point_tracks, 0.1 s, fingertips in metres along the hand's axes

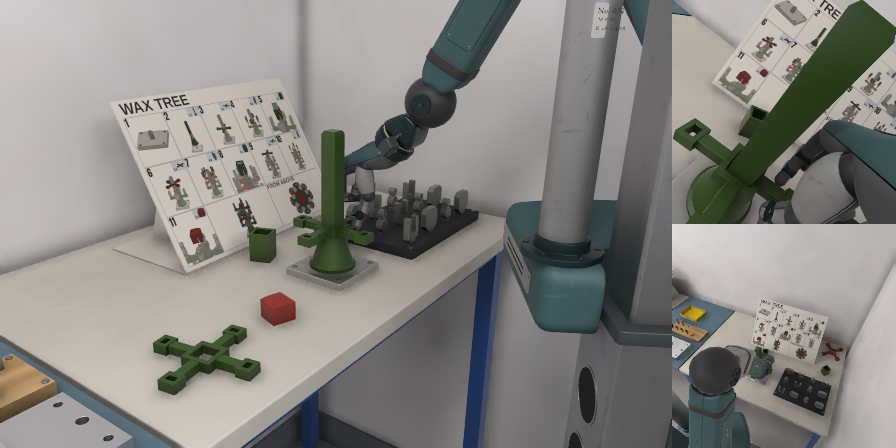R 19 -9 1032, -11 95 28, -78 -26 58, 11, tips 16 29 124, 16 65 125, 7 44 66. Base. Camera 1220, 1 -94 -34
0: (355.3, 145.6, 0.999)
1: (354.1, 219.7, 1.023)
2: (339.5, 215.1, 1.041)
3 thumb: (0.016, 0.029, 0.124)
4 index: (0.016, 0.065, 0.125)
5 middle: (0.007, 0.044, 0.066)
base: (0.000, 0.000, 0.000)

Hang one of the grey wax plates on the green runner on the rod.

0: (355.3, 145.6, 0.999)
1: (354.6, 219.8, 1.023)
2: (339.0, 214.9, 1.042)
3 thumb: (0.016, 0.027, 0.124)
4 index: (0.016, 0.067, 0.125)
5 middle: (0.007, 0.042, 0.071)
